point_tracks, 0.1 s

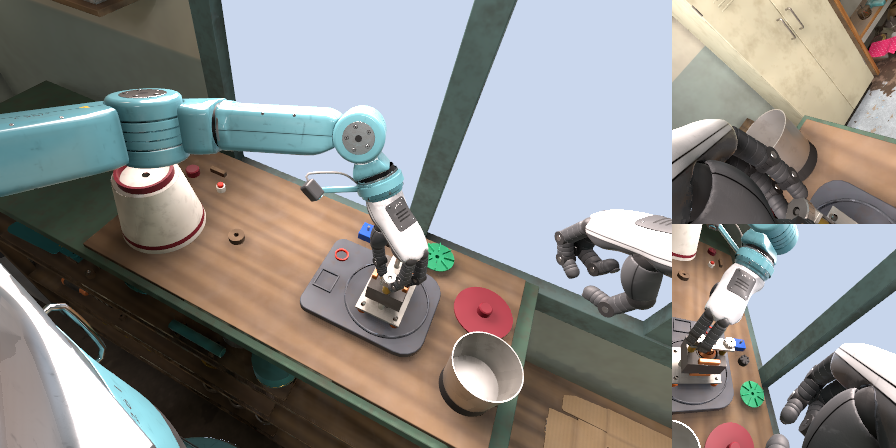R 269 70 438, -7 64 76, -30 -74 60, 5, tips 18 33 106, 18 61 108, 6 43 74. L 86 78 604, -3 67 74, -67 -56 48, 13, tips 19 -31 124, 26 -60 126, 6 -58 125. Base. Camera 657, 7 -64 -76
0: (650.1, 214.8, 0.346)
1: (584.7, 295.4, 0.430)
2: (569.7, 276.8, 0.445)
3: (0.018, 0.033, 0.106)
4: (0.018, 0.061, 0.108)
5: (0.006, 0.043, 0.074)
10: (403.4, 221.5, 0.515)
11: (383.0, 267.3, 0.612)
12: (399.0, 280.7, 0.597)
13: (0.019, -0.031, 0.124)
14: (0.026, -0.060, 0.126)
15: (0.006, -0.058, 0.125)
base: (0.000, 0.000, 0.000)

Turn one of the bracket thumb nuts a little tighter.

0: (650.1, 214.9, 0.345)
1: (584.6, 295.6, 0.430)
2: (569.6, 276.9, 0.444)
4: (0.018, 0.061, 0.107)
10: (402.0, 222.8, 0.513)
11: (384.2, 271.0, 0.607)
12: (393.9, 279.4, 0.598)
13: (0.019, -0.034, 0.124)
14: (0.026, -0.059, 0.126)
15: (0.006, -0.057, 0.124)
